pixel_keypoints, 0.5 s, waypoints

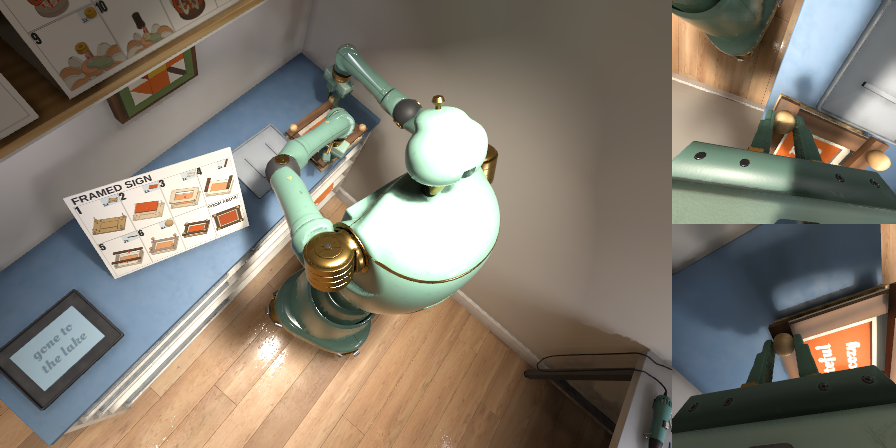R -14 -479 1458, -25 36 90, 64 76 -13, 27. L -38 -236 1359, -24 36 90, -84 -55 -1, 26. Base. Camera 1986, 24 -35 -90

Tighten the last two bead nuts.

R503279500490303502501322500 L496373499481393499496408499 B500500500
